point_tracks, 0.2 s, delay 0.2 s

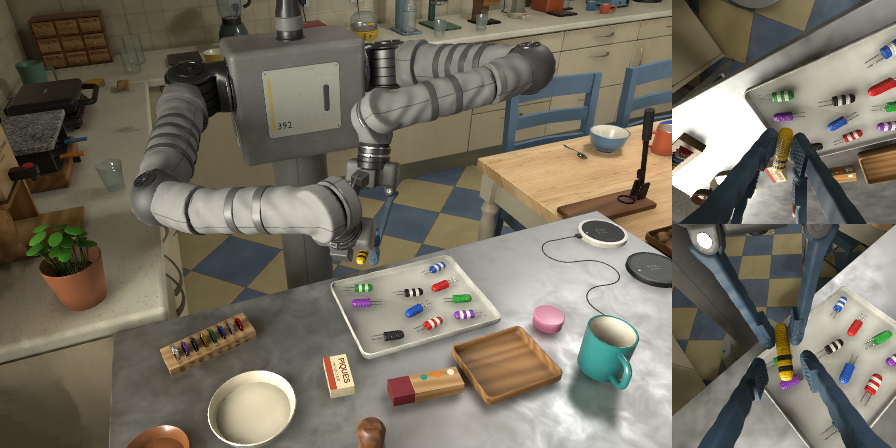R 46 58 951, 23 32 92, 96 10 -27, 40. L 63 35 993, -6 97 25, 95 13 -27, 17. Camera 710, -4 -83 -55
0: (346.0, 234.4, 0.840)
1: (343.9, 251.2, 0.959)
2: (374.0, 254.6, 0.943)
10: (370.8, 181.3, 0.963)
11: (375.0, 241.4, 0.988)
12: (357.3, 238.9, 0.998)

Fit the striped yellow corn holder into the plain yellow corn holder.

0: (322.6, 226.4, 0.790)
1: (323.6, 245.3, 0.908)
2: (355.0, 248.8, 0.892)
10: (398.2, 195.0, 0.934)
11: (399.5, 255.9, 0.961)
12: (389.2, 255.0, 0.965)
